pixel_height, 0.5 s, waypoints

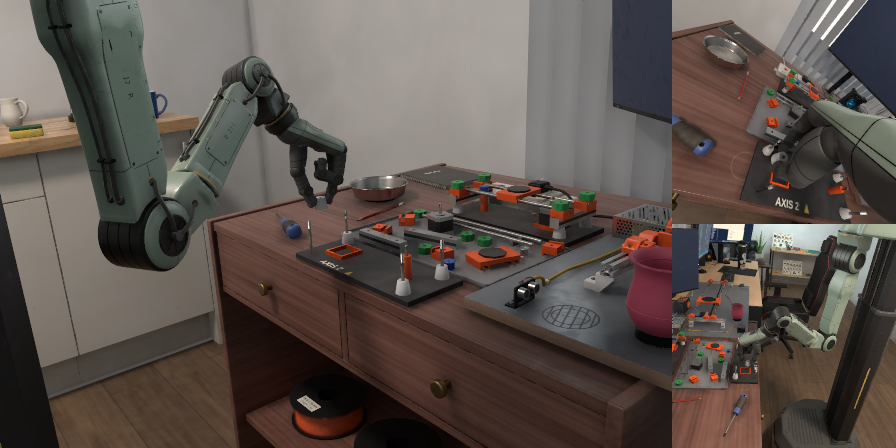R -48 296 1138, 1 100 1, 91 -1 41, 6, tips 19 38 148, 21 72 150, 8 54 76, -13 52 68. Base. Camera 412, -2 30 96, 100 6 0

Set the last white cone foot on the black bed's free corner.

R307202114499505501494t502516495i502485495m500499501r500500500 B500500501
